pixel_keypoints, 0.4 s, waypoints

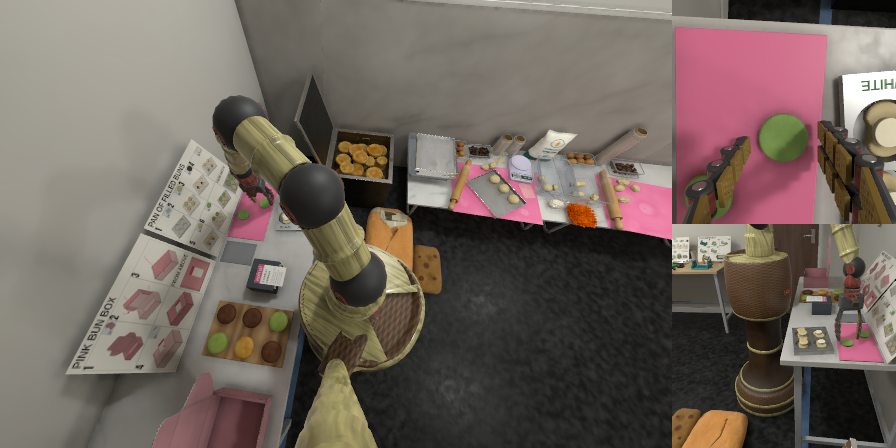R -347 -116 1146, 0 32 95, 100 4 -1, 68. Base. Camera 1033, 0 -44 -90

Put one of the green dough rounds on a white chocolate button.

R420444528419465520437466520 B500500500
